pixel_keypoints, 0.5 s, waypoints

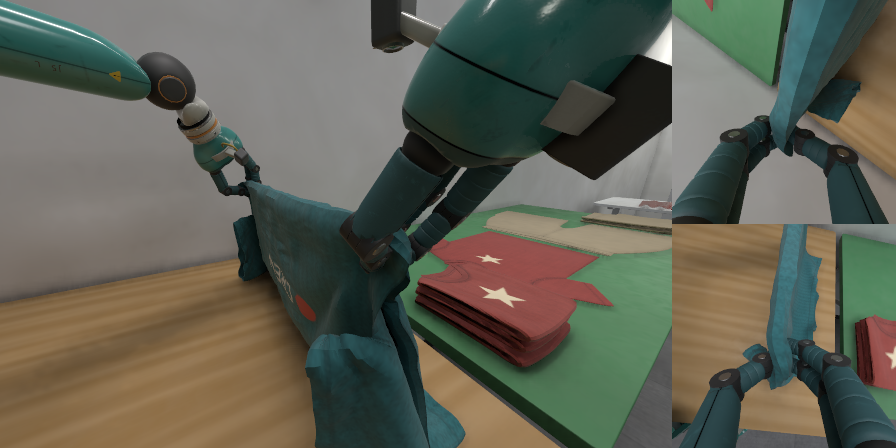R 35 19 173, -29 66 70, 75 -29 59, 0, tips 0 -9 146, 12 5 147, -12 4 148. L -198 -80 538, 20 53 83, -57 75 -34, 0, tips 0 8 145, 12 -5 148, -12 -5 147. Base. Head 15 15. Camera 294, 0 -97 -26

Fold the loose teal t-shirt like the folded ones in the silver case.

R721284679574531601587518594t500532479i500476485m500474484 L399383541424449534430440534t500471481i500527484m500525486 B476522499
